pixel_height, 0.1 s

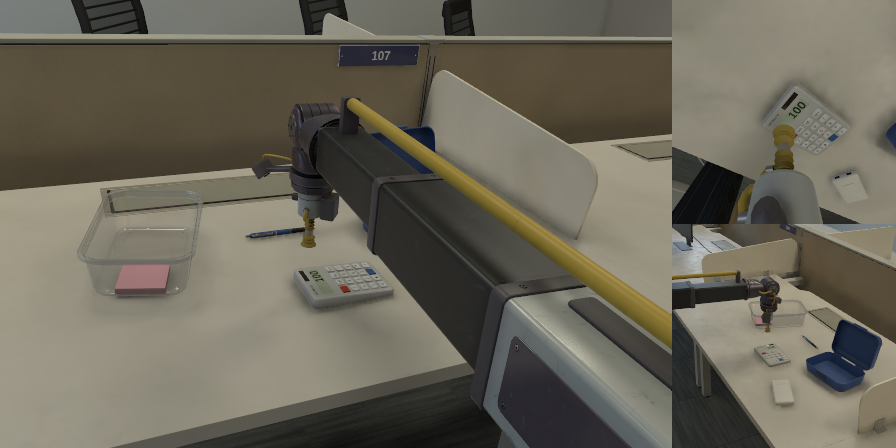R -10 458 845, 0 100 0, 27 0 96, 40. Camera 544, 3 44 90, 100 -7 0

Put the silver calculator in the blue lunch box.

R321259059500500500500
